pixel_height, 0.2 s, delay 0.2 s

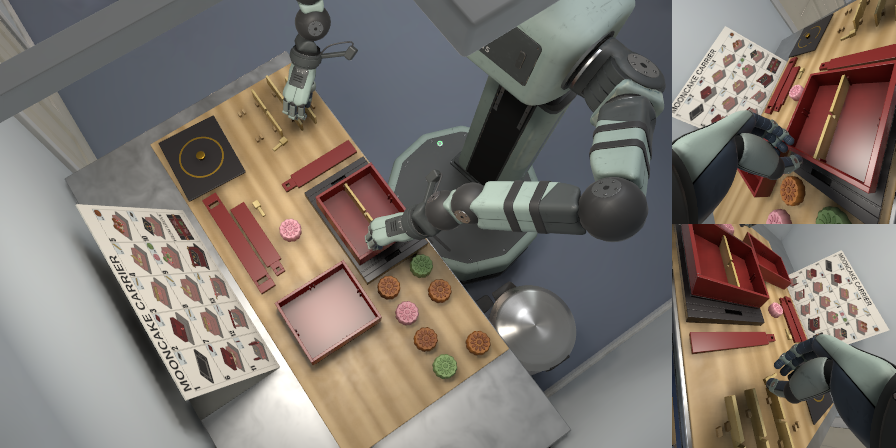R -103 1228 693, 0 100 1, -40 1 -92, 15, tips 13 27 104, 18 54 105, 3 54 105, -10 55 102. L 66 1226 401, 1 100 6, 99 -2 10, 15, tips 13 -26 104, 18 -54 105, 3 -54 105, -10 -54 102. Base. Camera 1351, -3 94 33, 100 3 0

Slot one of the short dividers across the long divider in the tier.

R305102094500533501503t500498500i500501500m500500500r500500500 L400255152497532501501t500500500i500500500m500500500r500500500 B500500500
